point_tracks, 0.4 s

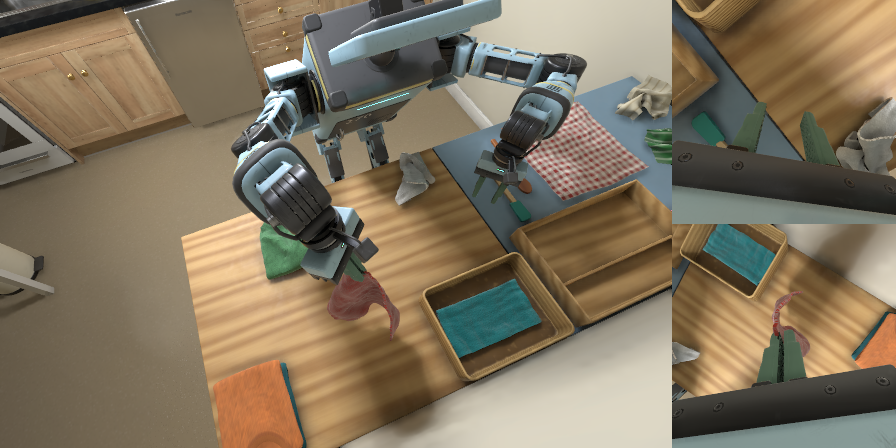R 39 85 560, 44 57 70, -40 82 -41, 3. L 417 -80 885, -5 65 76, -89 -37 26, 41. Base. Camera 1704, -5 -47 -88
0: (326.0, 234.7, 0.476)
1: (359.2, 265.6, 0.565)
2: (354.4, 277.1, 0.556)
10: (503.7, 159.8, 0.794)
11: (473.3, 190.5, 0.893)
12: (495.5, 198.2, 0.877)
base: (0.000, 0.000, 0.000)

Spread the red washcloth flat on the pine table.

0: (319.0, 246.6, 0.479)
1: (355.2, 275.5, 0.566)
2: (349.9, 288.1, 0.556)
10: (503.9, 159.8, 0.794)
11: (473.4, 190.4, 0.893)
12: (495.6, 198.1, 0.876)
